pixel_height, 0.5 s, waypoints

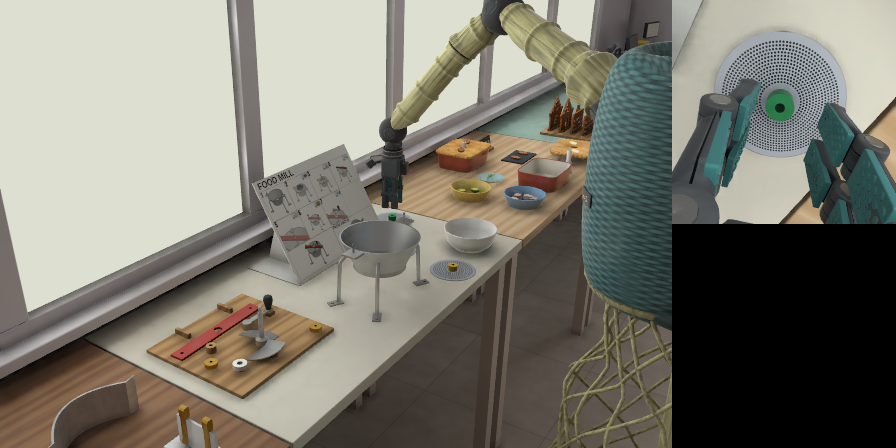R 166 845 2124, 0 100 0, 33 0 95, 46. Base. Camera 916, -1 40 92, 100 2 0

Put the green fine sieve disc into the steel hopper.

R391211029500500501500 B500500500
